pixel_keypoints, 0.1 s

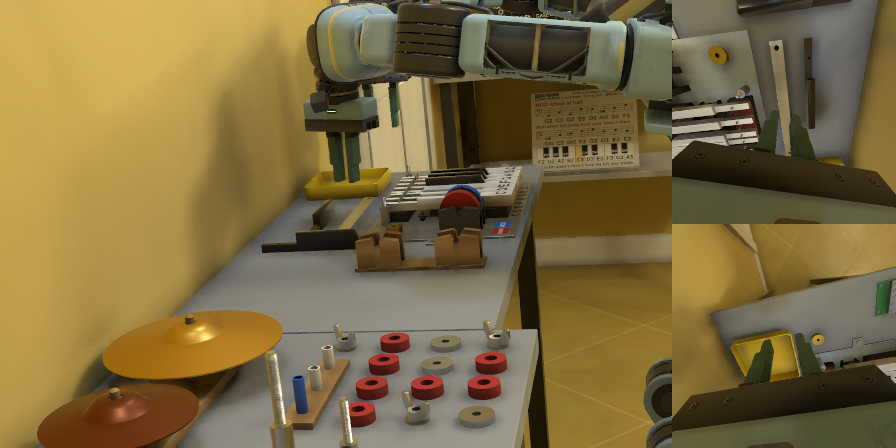R 88 -190 2066, 11 96 26, 96 -4 -26, 32. L 17 -80 1792, 10 96 26, -83 -7 56, 17. Base. Camera 468, -11 -96 -26

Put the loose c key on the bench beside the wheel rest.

R540248500533346500560344500 L533307490535417492547420489 B500500500
